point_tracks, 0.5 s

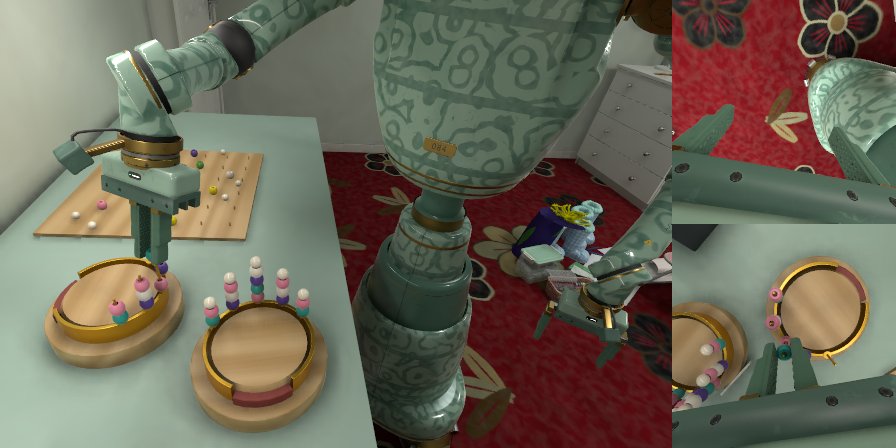R -242 35 499, -18 91 37, -91 -29 28, 17. L 489 256 798, -7 81 58, -85 -36 40, 110. Base. Camera 1282, 8 -81 -57
0: (150.4, 160.5, 0.455)
1: (161.4, 254.1, 0.494)
2: (139.5, 245.3, 0.504)
10: (594.6, 305.5, 0.729)
11: (535.3, 330.4, 0.824)
12: (602.8, 360.3, 0.772)
base: (0.000, 0.000, 0.000)

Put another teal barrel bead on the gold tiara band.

0: (156.5, 187.4, 0.477)
1: (161.5, 273.0, 0.517)
2: (150.1, 268.2, 0.523)
10: (594.5, 305.4, 0.729)
11: (535.2, 330.4, 0.824)
12: (602.8, 360.2, 0.773)
